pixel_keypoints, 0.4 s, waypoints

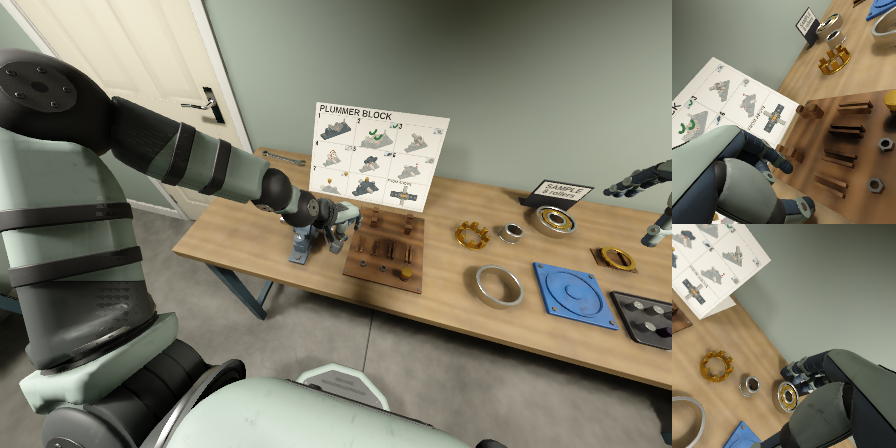R 442 -16 335, 0 62 79, 25 -76 60, 81, tips 13 -10 103, 18 89 104, 3 90 105, -11 90 102. L 38 20 577, 16 59 79, -70 63 -33, 17, tips 12 -19 104, 13 -59 105, 5 -37 62, -8 -34 55. Base. Head 14 52. Camera 597, 0 -62 -79

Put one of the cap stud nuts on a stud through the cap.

R884373498812523499775449499 L526473494515523497531518486t500500500i500500500m500500500r500501500 B499499500
